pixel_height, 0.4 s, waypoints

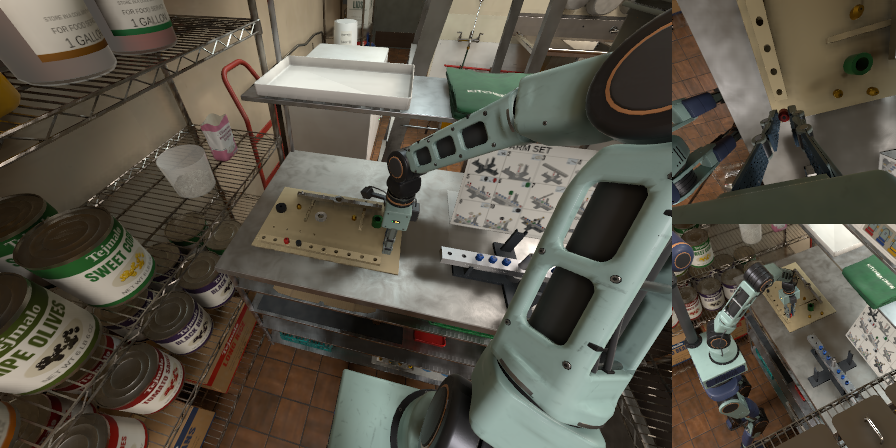R 149 576 432, 0 100 1, 23 -1 97, 18. Base. Camera 678, 0 75 66, 100 0 0

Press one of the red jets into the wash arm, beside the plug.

R443243139499500500482
